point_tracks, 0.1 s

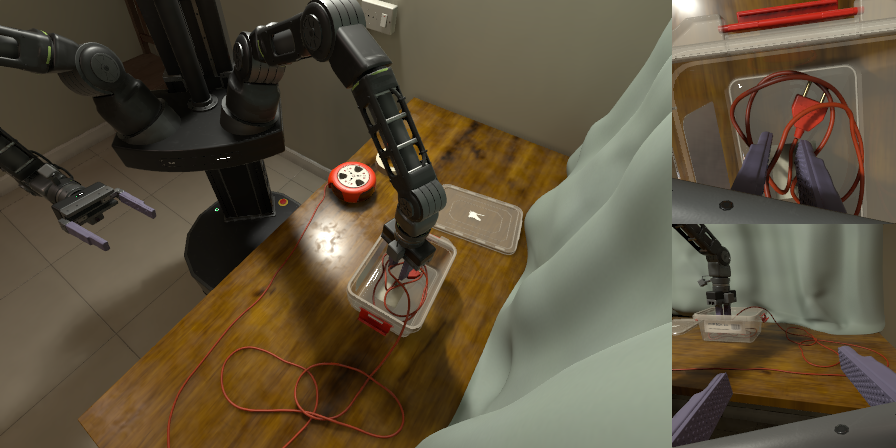R -461 7 721, 89 43 -17, -41 57 -71, 110. L 152 110 791, 0 59 81, 60 65 -47, 26. Camera 742, 0 -59 -80
0: (85.6, 203.6, 0.741)
1: (150.7, 210.3, 0.767)
2: (99.6, 244.5, 0.675)
10: (406.4, 241.3, 0.694)
11: (404.3, 275.0, 0.780)
12: (391.1, 261.5, 0.801)

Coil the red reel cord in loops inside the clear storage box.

0: (85.6, 203.8, 0.741)
1: (150.7, 210.4, 0.767)
2: (99.6, 244.6, 0.675)
10: (407.4, 240.7, 0.691)
11: (408.9, 278.5, 0.771)
12: (388.6, 258.1, 0.804)
